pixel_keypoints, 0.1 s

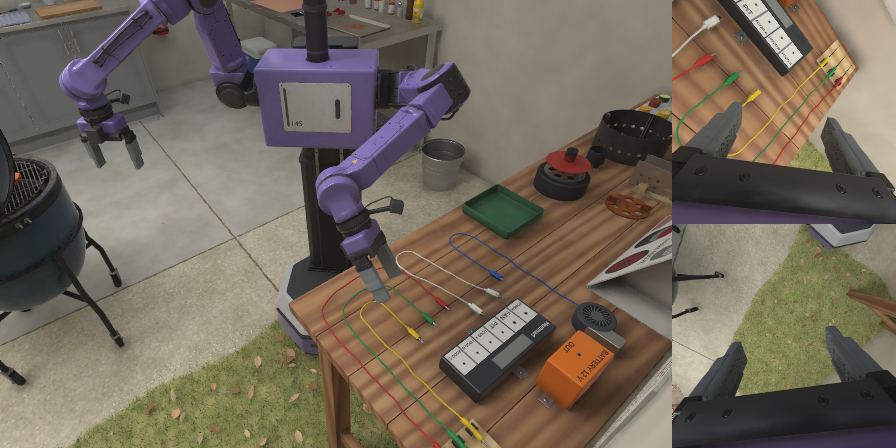R -548 -156 1044, 3 76 65, 99 5 -11, 94. L 103 117 822, 48 86 15, -33 34 -88, 94. Base. Camera 1644, -3 -76 -65

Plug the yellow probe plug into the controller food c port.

R265341500 L541529524555628519586585483 B500500500
